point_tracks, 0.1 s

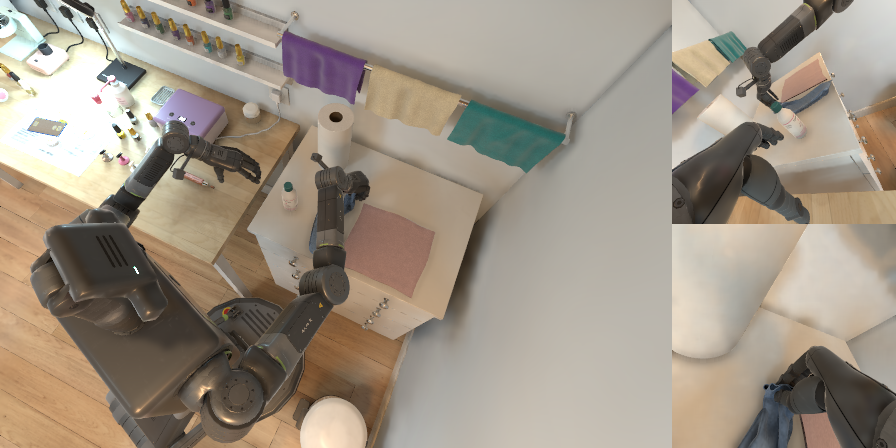R 54 -109 1200, -4 40 91, 81 -52 27, 0, tips 14 41 125, 20 54 126, 3 53 125, -12 47 122, -28 49 109. L -302 -138 1105, 13 42 90, -99 0 14, 96, tips 15 12 123, 21 -106 124, 4 -106 125, -13 -107 122, -28 -104 102. Base. Camera 1397, 5 -41 -91
0: (354.2, 171.9, 1.090)
1: (348.6, 192.4, 1.197)
2: (353.4, 189.4, 1.202)
3: (0.014, 0.041, 0.125)
4: (0.020, 0.054, 0.126)
5: (0.003, 0.053, 0.125)
6: (-0.012, 0.047, 0.122)
7: (-0.028, 0.049, 0.109)
10: (222.1, 156.2, 0.997)
11: (220.5, 179.1, 1.113)
12: (255.9, 178.4, 1.097)
13: (0.015, 0.012, 0.123)
14: (0.021, -0.106, 0.124)
15: (0.004, -0.106, 0.125)
16: (-0.013, -0.107, 0.122)
17: (-0.028, -0.104, 0.102)
base: (0.000, 0.000, 0.000)

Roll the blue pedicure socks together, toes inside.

0: (355.1, 171.8, 1.093)
1: (349.2, 192.3, 1.200)
2: (354.0, 189.4, 1.205)
3: (0.018, 0.074, 0.109)
4: (0.020, 0.034, 0.117)
5: (0.004, 0.044, 0.121)
6: (-0.012, 0.048, 0.121)
7: (-0.028, 0.050, 0.109)
10: (222.1, 156.3, 0.997)
11: (220.5, 179.2, 1.113)
12: (255.9, 178.5, 1.097)
